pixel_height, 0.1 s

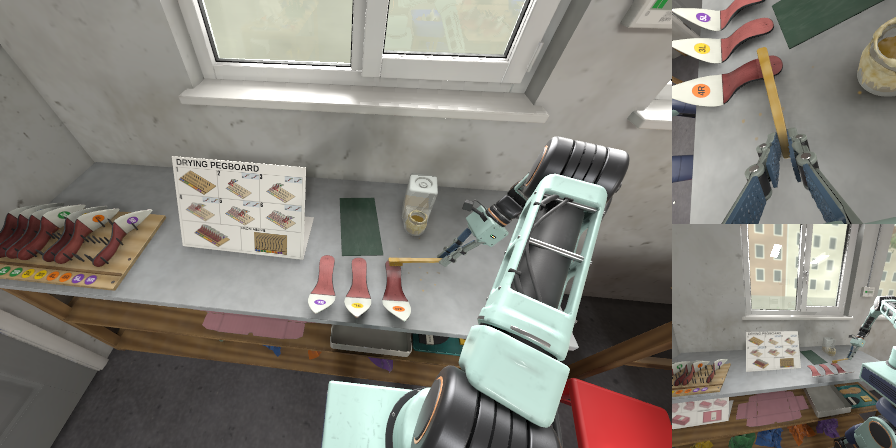R 339 709 481, -53 83 -15, 4 20 98, 13. Base. Head 6 49. Camera 762, 0 75 66, 100 0 0

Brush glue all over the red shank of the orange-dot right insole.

R444263052501500500496 E499500
